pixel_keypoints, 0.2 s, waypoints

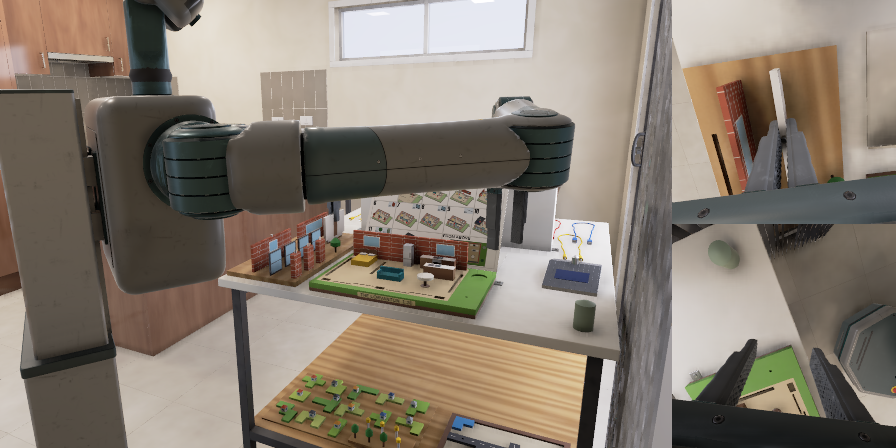R 356 35 1050, 2 97 24, -84 15 -53, 66. L -6 -22 1705, 2 97 25, 89 9 -44, 7. Base. Camera 478, -2 -97 -25

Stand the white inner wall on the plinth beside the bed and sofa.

R670439500 L499418481502471483497471480 B500500500
